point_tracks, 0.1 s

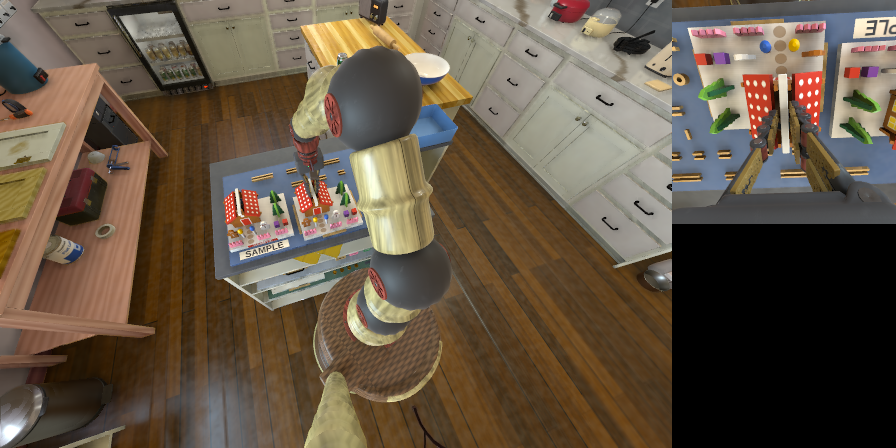R -91 -136 875, -1 50 87, -95 26 -16, 18. Base. Camera 836, 0 -50 -87
0: (308.7, 166.1, 0.771)
1: (316.3, 187.0, 0.878)
2: (306.9, 189.3, 0.872)
base: (0.000, 0.000, 0.000)

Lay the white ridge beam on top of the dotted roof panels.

0: (308.8, 165.8, 0.770)
1: (316.3, 186.8, 0.877)
2: (307.0, 189.1, 0.871)
